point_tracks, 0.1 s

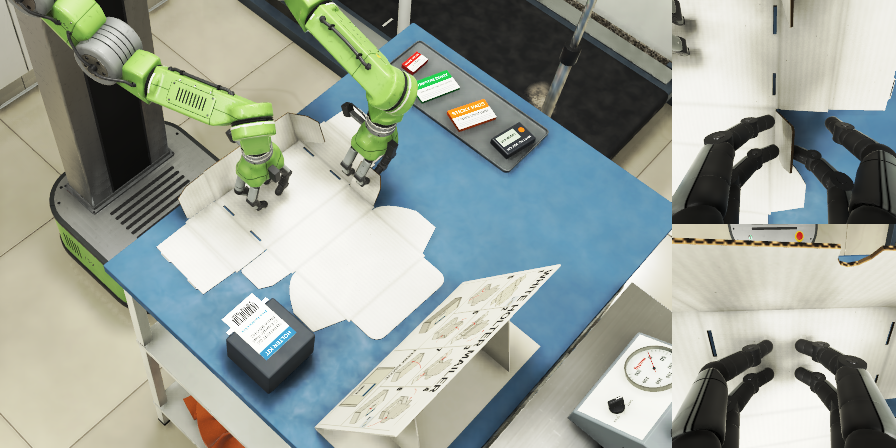R -145 -67 1880, 2 47 88, 71 -63 31, 24, tips 19 -19 146, 18 20 147, -18 20 147, -18 -20 147. L 58 -108 1877, -17 53 83, 70 -53 49, 56, tips 18 53 147, 18 -18 147, -18 -13 143, -18 14 143. Base. Camera 1581, 7 -53 -84
0: (258.2, 159.2, 1.774)
1: (256.1, 196.9, 1.874)
2: (271.7, 183.6, 1.887)
3: (0.019, -0.019, 0.146)
4: (0.018, 0.020, 0.147)
5: (-0.018, 0.020, 0.147)
6: (-0.018, -0.020, 0.147)
10: (375.7, 133.9, 1.778)
11: (375.9, 160.9, 1.895)
12: (350.6, 179.5, 1.858)
13: (0.018, 0.053, 0.147)
14: (0.018, -0.018, 0.147)
15: (-0.018, -0.013, 0.143)
16: (-0.018, 0.014, 0.143)
base: (0.000, 0.000, 0.000)

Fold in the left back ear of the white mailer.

0: (256.4, 165.4, 1.791)
1: (252.9, 202.9, 1.890)
2: (271.7, 186.6, 1.906)
3: (0.017, -0.028, 0.149)
4: (0.018, 0.021, 0.147)
6: (-0.018, -0.034, 0.151)
10: (376.4, 135.2, 1.778)
11: (377.2, 161.6, 1.897)
12: (350.6, 181.1, 1.858)
13: (0.018, 0.062, 0.147)
14: (0.018, -0.015, 0.147)
15: (-0.018, 0.000, 0.137)
16: (-0.018, 0.001, 0.137)
